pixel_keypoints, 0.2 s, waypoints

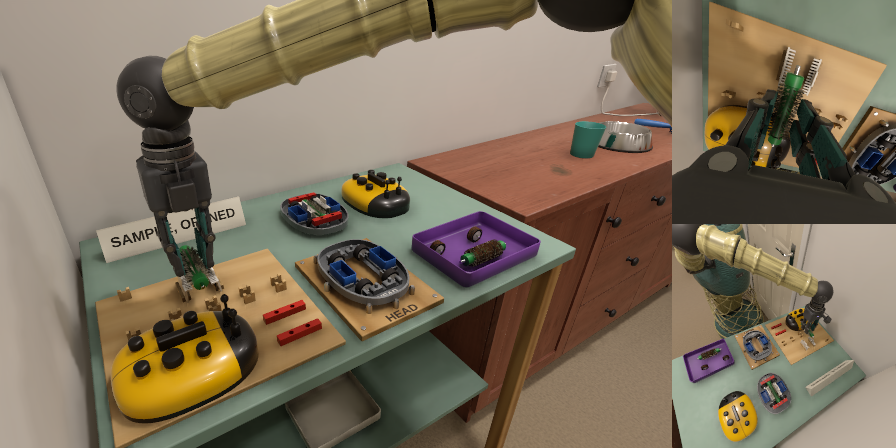R -217 44 604, -1 87 49, 86 -25 45, 29. Camera 1244, -1 -87 -49

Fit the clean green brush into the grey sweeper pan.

R379426523378541524403530516
